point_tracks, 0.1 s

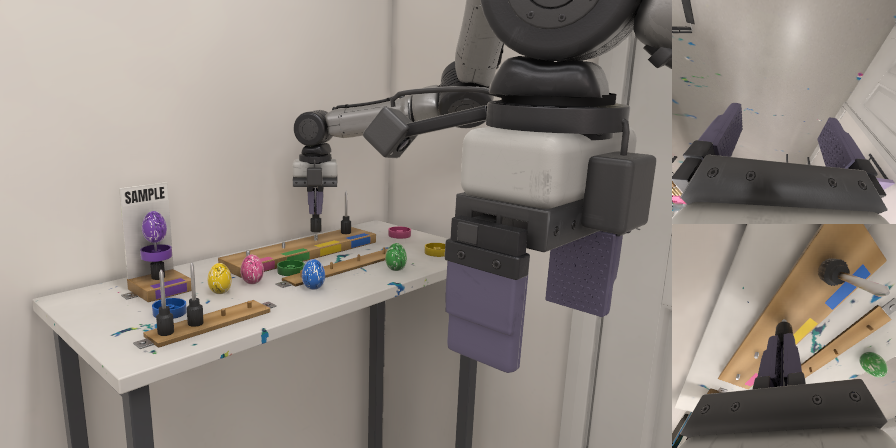R -44 -37 1333, 0 97 25, 100 0 -2, 5. L 114 49 345, -1 97 25, 73 -16 66, 94. Base. Camera 396, 0 -97 -25
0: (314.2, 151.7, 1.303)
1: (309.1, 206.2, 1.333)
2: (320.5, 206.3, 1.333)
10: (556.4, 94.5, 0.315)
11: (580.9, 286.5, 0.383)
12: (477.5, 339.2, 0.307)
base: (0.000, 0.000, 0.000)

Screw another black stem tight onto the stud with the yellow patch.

0: (314.3, 154.1, 1.303)
1: (310.2, 208.6, 1.333)
2: (319.4, 208.6, 1.333)
